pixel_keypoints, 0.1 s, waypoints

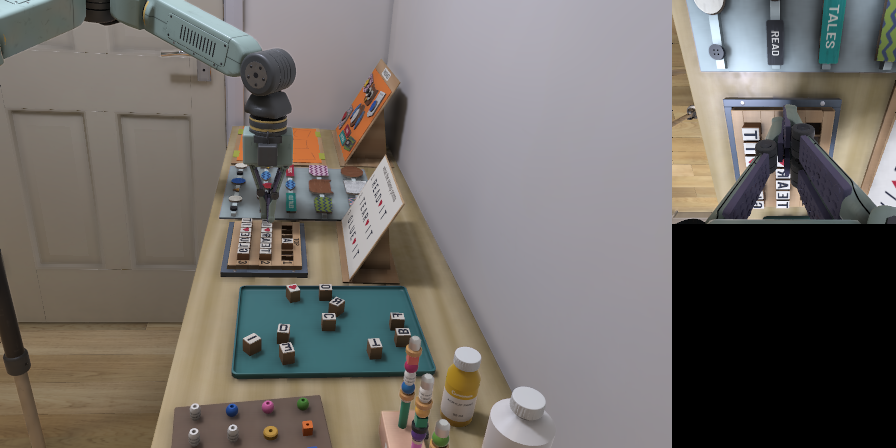R -123 -26 1044, -6 90 44, 99 1 10, 0. Base. Camera 493, 6 -89 -44

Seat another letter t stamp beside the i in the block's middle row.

R432391503426485504437485504 B500500500
